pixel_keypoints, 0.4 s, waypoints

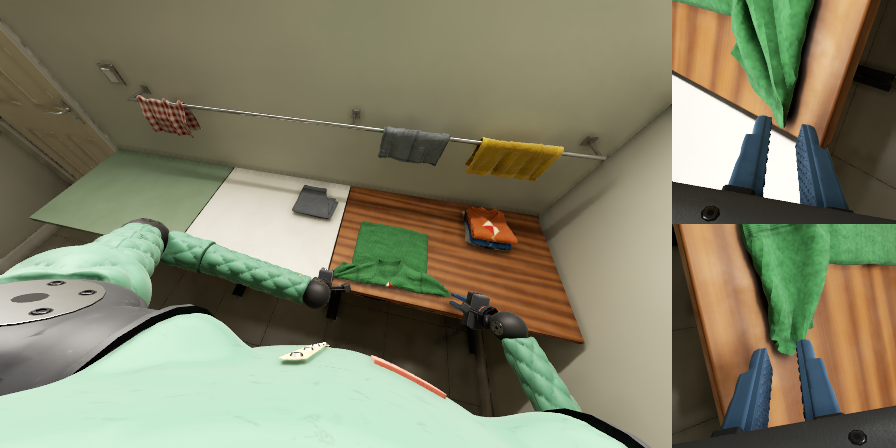R 446 284 843, -22 -6 97, 18 -98 -2, 20. L -24 219 896, 18 1 98, -18 98 2, 21. Base. Camera 897, 0 -59 -81

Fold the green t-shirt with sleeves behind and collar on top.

R635611496609610494611589501 L495576489499581485502561493 B500500500
